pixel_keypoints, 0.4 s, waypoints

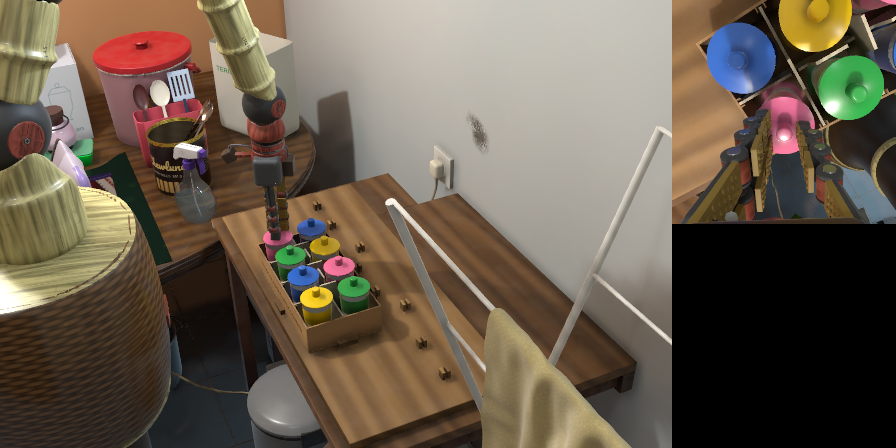R -122 5 1704, 4 83 55, -9 55 -83, 23. Base. Camera 1085, -5 -83 -56

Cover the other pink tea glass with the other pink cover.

R434404485442465496436498476 B500500500
